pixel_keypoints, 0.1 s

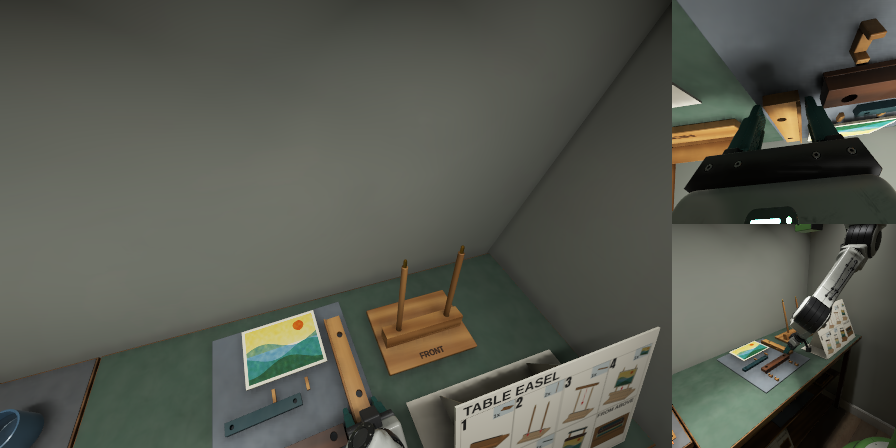R 57 415 556, -17 20 97, -95 24 -22, 57. Base. Camera 720, 0 -68 -73

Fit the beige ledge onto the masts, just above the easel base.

R543831505540767504508788504 B500500500
